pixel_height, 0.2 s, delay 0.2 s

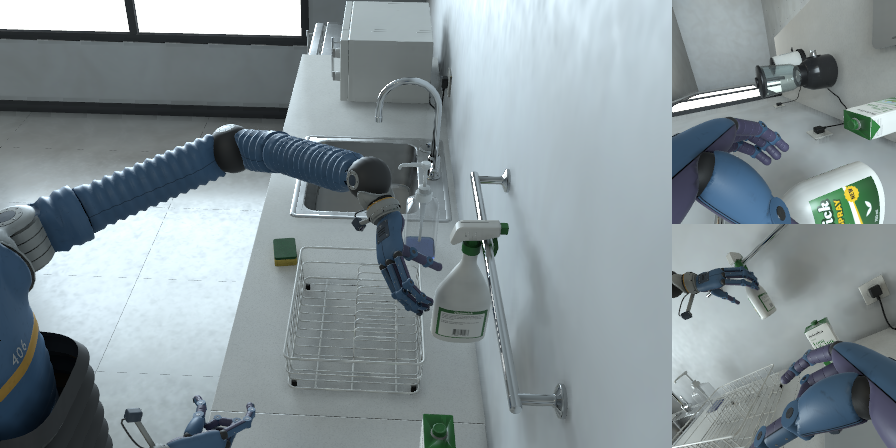R -211 1064 927, 20 20 96, 98 -3 -19, 58, tips 15 -10 141, 15 93 142, 7 34 80, -9 32 70. L 173 887 1057, 72 64 -27, 35 0 94, 112, tips 15 25 139, 23 -102 142, 6 -101 142, -10 -102 137. Camera 1309, 0 58 82, 100 0 0

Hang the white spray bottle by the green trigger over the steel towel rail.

R222403245500500500499t500500500m500500499r500500499 L384275431500500500501t500500500i500499500m500499500r500498500
